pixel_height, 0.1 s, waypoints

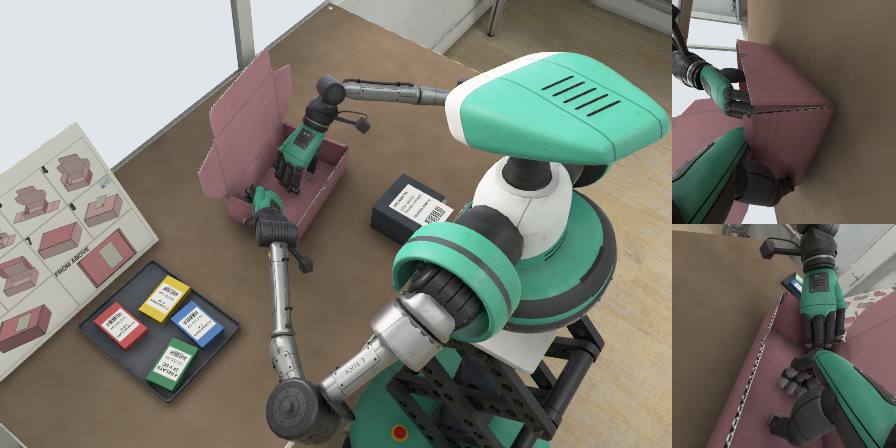R -46 1146 961, -6 100 -2, -58 -5 -81, 33, tips 15 23 124, 21 71 125, 4 71 126, -13 71 122, -28 74 110. L -157 1132 845, -66 69 29, -42 -3 -91, 16, tips 17 -41 123, 20 -73 125, 4 -70 124, -12 -70 121, -28 -74 109. Base. Camera 1164, 2 80 59, 100 -3 0

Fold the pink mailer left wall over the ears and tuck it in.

R301183011499500500503t498497501m500500500r500499500l501500500 L247221022501502500485t503468482i500514496m500505498r500503499l500501500 B501500500
